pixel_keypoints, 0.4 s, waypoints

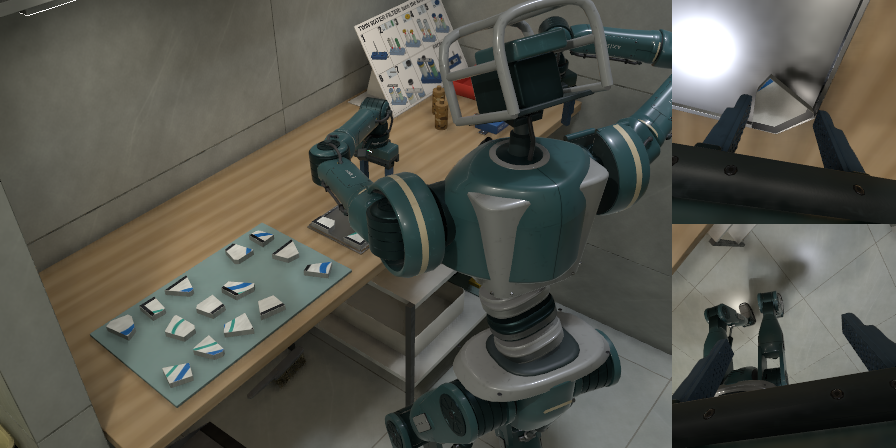R 460 -218 1550, 6 80 59, 93 -26 27, 110. L 107 -108 1831, 6 81 59, -78 -33 53, 63. Base. Camera 1033, -6 -80 -59

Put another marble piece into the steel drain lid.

R711277500 L532376476520429478545445476 B500500500
